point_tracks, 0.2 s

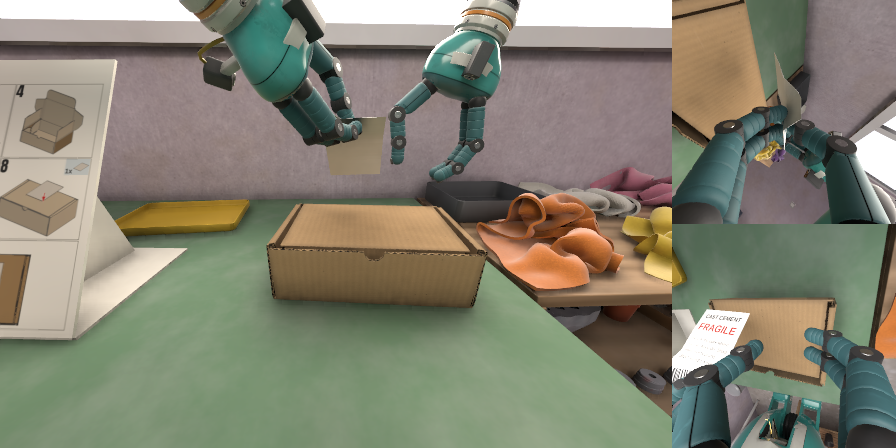R 116 -86 345, -33 87 36, 94 33 7, 44, tips 0 -31 145, 12 30 147, -12 30 147. L 10 -118 294, 53 27 81, 10 -96 25, 0, tips 0 8 145, 12 -4 145, -12 -5 146. Base. Head 0 22. Camera 1047, 0 -93 -37
0: (463.9, 65.1, 0.303)
1: (397.7, 152.7, 0.343)
2: (440.4, 168.7, 0.347)
3: (0.000, -0.031, 0.145)
4: (0.012, 0.030, 0.147)
5: (-0.012, 0.030, 0.147)
10: (267.5, 32.2, 0.197)
11: (344.5, 114.9, 0.297)
12: (343.0, 129.6, 0.292)
13: (0.000, 0.008, 0.145)
14: (0.012, -0.004, 0.145)
15: (-0.012, -0.005, 0.146)
base: (0.000, 0.000, 0.000)
head: (-0.001, 0.381)

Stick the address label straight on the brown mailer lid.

0: (463.8, 65.7, 0.303)
1: (397.6, 153.1, 0.343)
2: (440.2, 169.2, 0.348)
10: (301.6, 73.2, 0.198)
11: (367.3, 142.1, 0.297)
12: (366.2, 157.5, 0.292)
13: (0.000, 0.002, 0.143)
14: (0.012, 0.001, 0.143)
15: (-0.012, -0.001, 0.144)
head: (0.002, 0.381)
